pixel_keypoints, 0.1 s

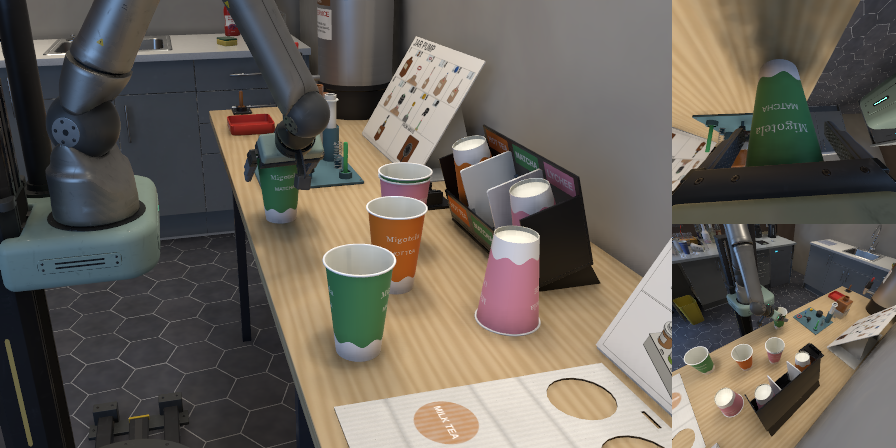R -111 -102 1282, -28 34 90, -93 14 -35, 107. Camera 502, 0 -92 -39

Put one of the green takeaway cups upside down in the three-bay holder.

R456378500466415496418424504
